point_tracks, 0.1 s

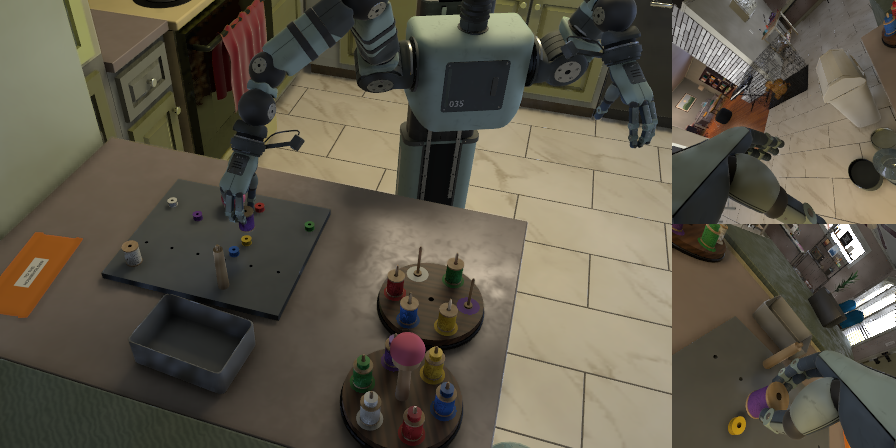R -176 -23 1239, 0 76 65, -41 59 -69, 25, tips 12 20 104, 21 58 106, 6 58 105, -8 35 48. L 510 -174 1161, -1 75 66, -38 -61 70, 81, tips 13 10 103, 18 -89 104, 3 -89 105, -11 -90 102. Base. Camera 910, 0 -75 -66
0: (237.9, 160.3, 1.161)
1: (249.8, 204.4, 1.255)
2: (237.9, 218.0, 1.224)
3: (0.012, 0.020, 0.104)
4: (0.021, 0.058, 0.106)
5: (0.006, 0.058, 0.105)
6: (-0.008, 0.035, 0.048)
10: (636.9, 66.6, 1.082)
11: (597.6, 113.6, 1.196)
12: (635.7, 141.6, 1.126)
13: (0.013, 0.010, 0.103)
14: (0.018, -0.089, 0.104)
15: (0.003, -0.089, 0.105)
16: (-0.011, -0.090, 0.102)
base: (0.000, 0.000, 0.000)

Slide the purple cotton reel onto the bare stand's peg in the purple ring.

0: (263.8, 162.4, 1.139)
1: (271.5, 209.2, 1.229)
2: (265.0, 218.9, 1.207)
3: (0.014, 0.031, 0.101)
4: (0.019, 0.051, 0.104)
5: (0.005, 0.054, 0.103)
6: (-0.008, 0.036, 0.047)
10: (637.0, 66.6, 1.082)
11: (597.6, 113.6, 1.196)
12: (635.7, 141.5, 1.126)
